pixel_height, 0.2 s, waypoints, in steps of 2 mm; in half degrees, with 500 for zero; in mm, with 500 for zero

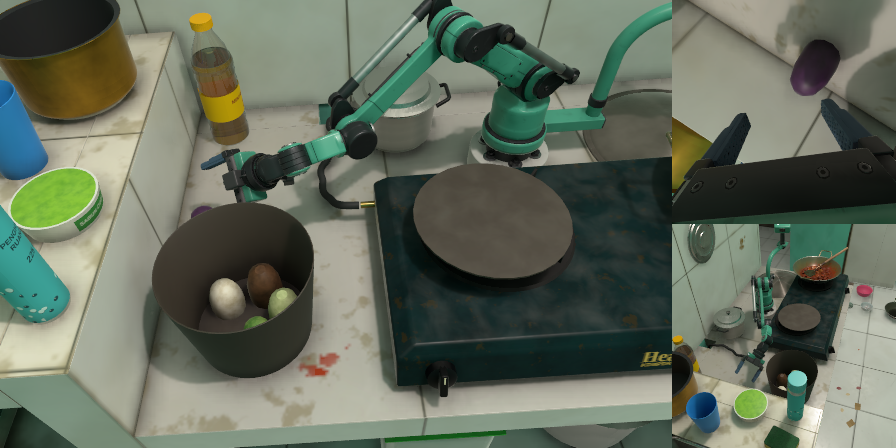R -233 598 600, -80 55 24, 22 64 -73, 76. Camera 1309, -4 76 65, 100 6 0

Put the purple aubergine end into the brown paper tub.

R216191354476515506500
